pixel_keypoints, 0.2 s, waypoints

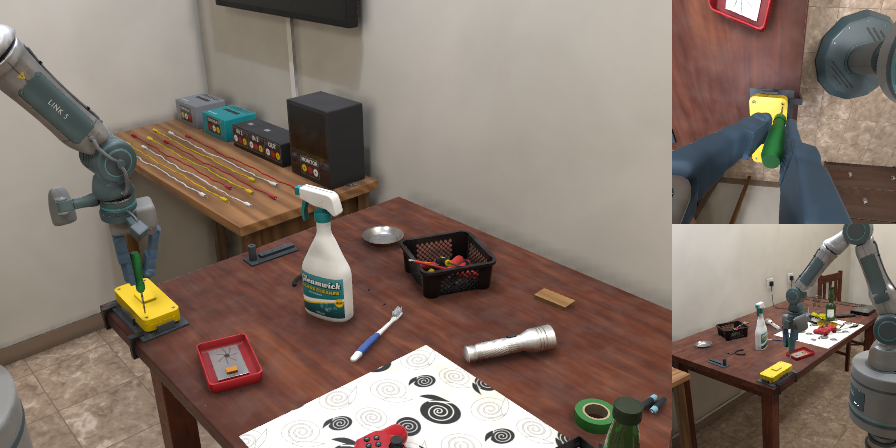R -381 97 1368, 4 86 51, -91 24 -33, 17. Base. Camera 780, -5 -91 -42

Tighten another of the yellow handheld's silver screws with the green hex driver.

R292494499303573498295581496 B500500500
